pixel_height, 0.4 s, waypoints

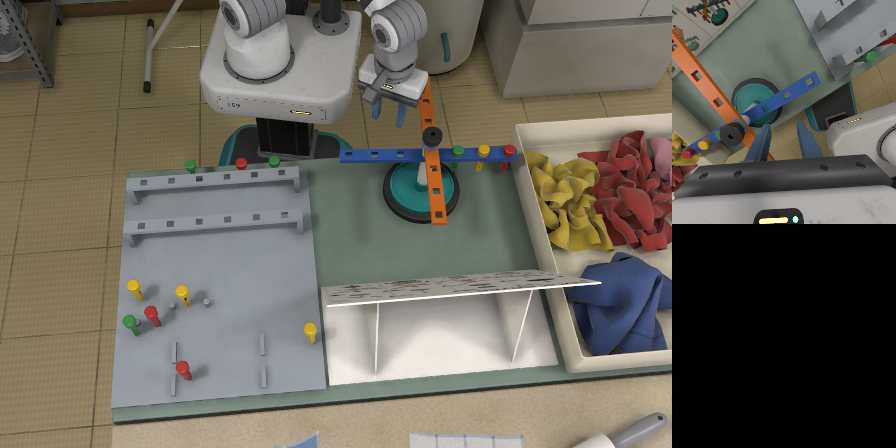R 106 990 805, 0 100 0, -91 0 41, 37. Camera 1208, 1 87 50, 100 -1 0

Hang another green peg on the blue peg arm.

R310130175500477501500
